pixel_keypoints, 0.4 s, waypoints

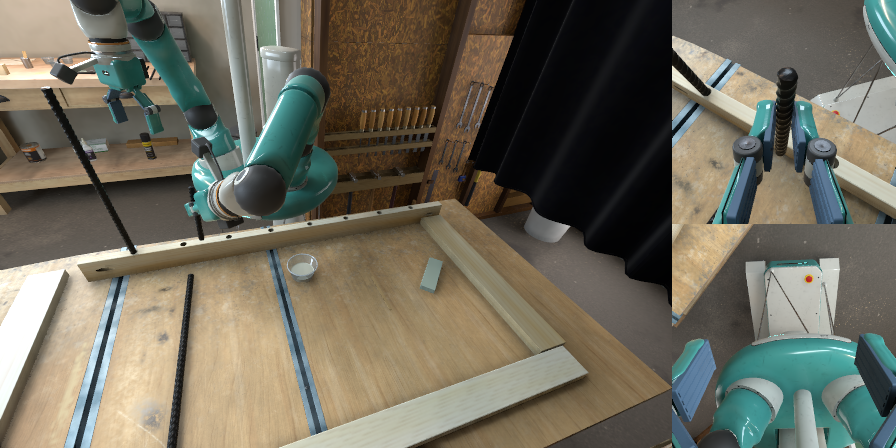R -418 -206 639, -6 78 62, -90 -31 31, 96. L -271 -33 589, -71 6 71, 65 -36 67, 12. Camera 514, 6 -78 -62

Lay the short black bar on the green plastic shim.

R282261500323364500285346500 L448447512430484517420484534
